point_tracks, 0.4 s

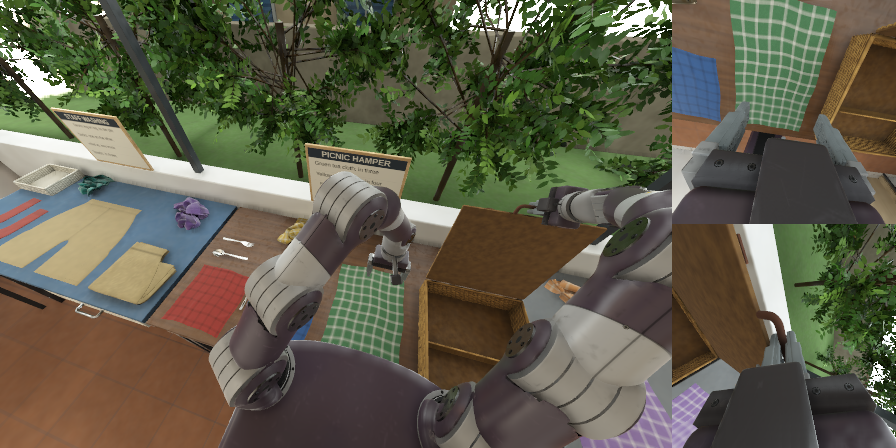R 566 -44 634, 18 -5 98, 19 -98 -8, 10. L 160 166 731, 0 67 74, 97 19 -17, 94. Base. Head 15 48. Camera 958, 0 -67 -74
0: (571.4, 206.3, 0.516)
1: (533.8, 212.6, 0.635)
2: (536.5, 202.2, 0.633)
10: (391.0, 253.1, 0.642)
11: (401.9, 278.1, 0.721)
12: (366.9, 270.0, 0.741)
base: (0.000, 0.000, 0.000)
head: (0.262, 0.839)

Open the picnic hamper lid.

0: (569.1, 204.7, 0.523)
1: (532.2, 210.9, 0.642)
2: (534.7, 201.3, 0.640)
10: (390.9, 252.9, 0.642)
11: (401.8, 278.0, 0.722)
12: (366.8, 269.9, 0.741)
